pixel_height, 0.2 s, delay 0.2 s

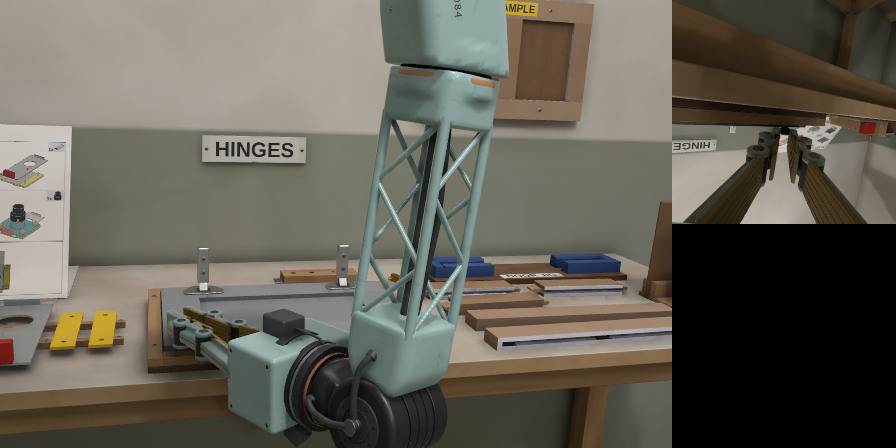R -174 324 835, -70 3 71, -71 0 -70, 13. Camera 377, 1 21 98, 100 -5 0

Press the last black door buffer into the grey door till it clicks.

R187328047500500500488
